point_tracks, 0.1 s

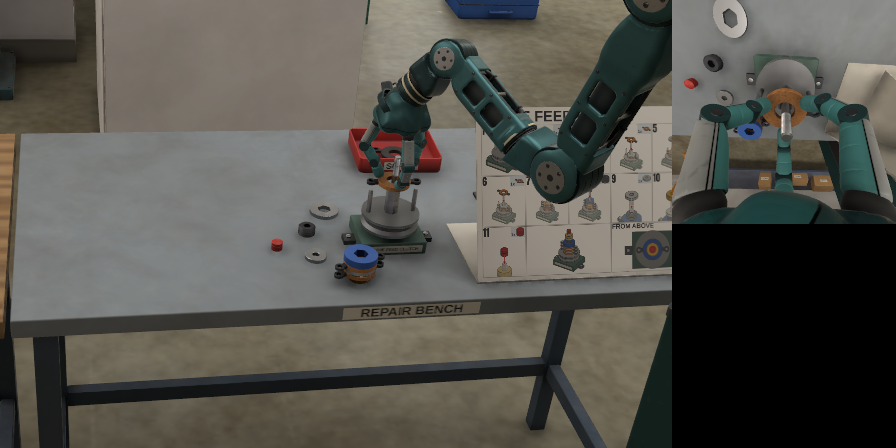R 102 -88 1955, -9 85 53, 96 21 -17, 41, tips 0 -26 151, 27 15 152, -26 15 152. Base. Camera 1087, 9 -84 -53
0: (402.0, 110.6, 1.892)
1: (376.5, 168.8, 1.960)
2: (410.6, 176.0, 1.950)
3: (0.000, -0.026, 0.151)
4: (0.027, 0.015, 0.152)
5: (-0.026, 0.015, 0.152)
base: (0.000, 0.000, 0.000)

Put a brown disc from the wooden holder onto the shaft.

0: (402.5, 111.3, 1.892)
1: (381.0, 170.4, 1.959)
2: (407.0, 175.7, 1.952)
3: (0.000, -0.005, 0.141)
4: (-0.004, -0.002, 0.134)
5: (0.003, -0.002, 0.134)
